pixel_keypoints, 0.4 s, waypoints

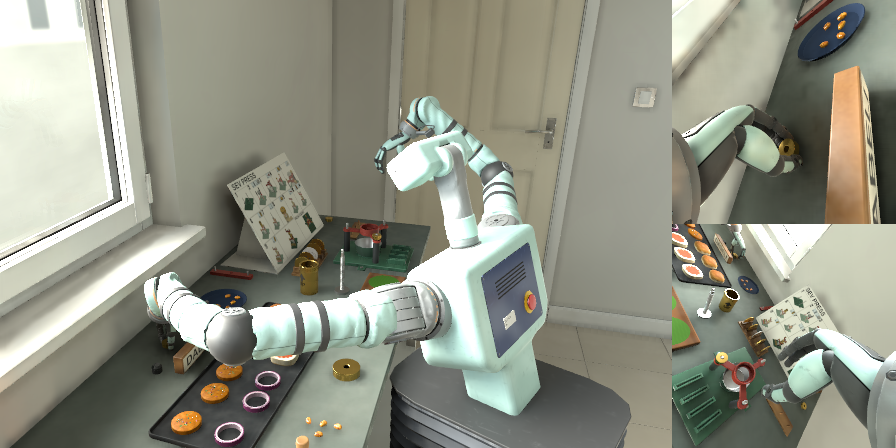R 167 -165 1664, 0 93 36, -100 3 -8, 40, tips 13 13 105, 18 65 105, 3 66 105. L -389 274 1275, -1 93 36, 50 32 -81, 21, tips 13 -21 104, 18 -55 105, 3 -55 105. Base. Camera 1531, 1 -93 -36

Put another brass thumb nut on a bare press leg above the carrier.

R555359500564417500543418500t500500500i500500500m500500500 L341577500347650505344642496t501489497i500507498m500503499 B500500500
